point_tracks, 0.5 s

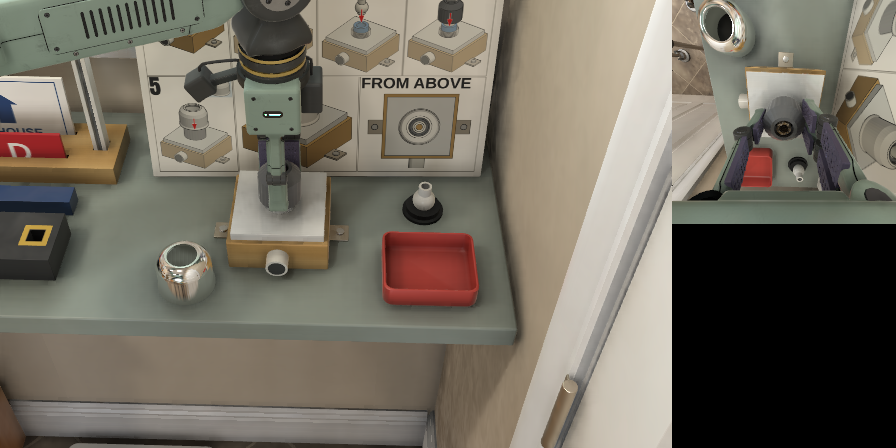R -61 -49 887, -1 69 72, -2 -72 69, 45. Camera 691, 1 -69 -72
0: (273.3, 86.6, 0.801)
1: (277.1, 198.2, 0.865)
2: (278.9, 157.3, 0.909)

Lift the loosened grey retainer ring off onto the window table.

0: (272.7, 75.1, 0.791)
1: (276.8, 186.0, 0.858)
2: (278.3, 150.8, 0.897)
